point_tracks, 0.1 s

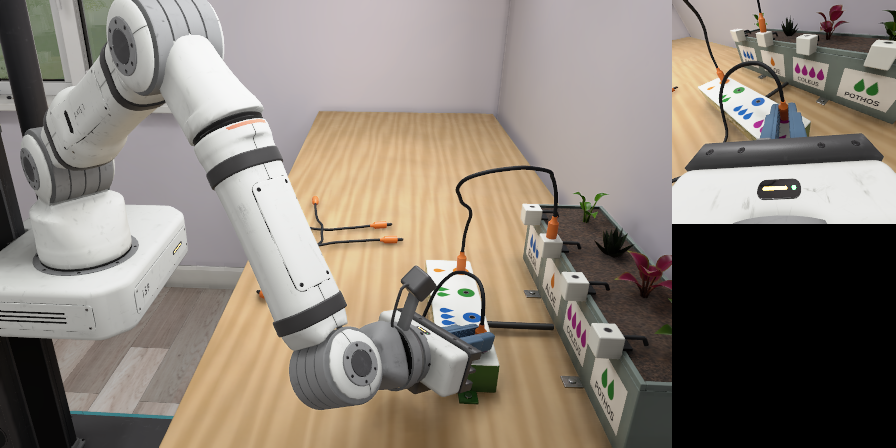R 170 137 688, 76 0 65, 62 32 -72, 12. Base. Camera 464, 0 -91 -41
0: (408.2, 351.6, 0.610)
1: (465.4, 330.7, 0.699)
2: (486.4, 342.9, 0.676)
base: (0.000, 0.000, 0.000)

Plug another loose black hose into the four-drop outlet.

0: (408.9, 349.3, 0.608)
1: (470.4, 331.5, 0.693)
2: (483.7, 339.1, 0.678)
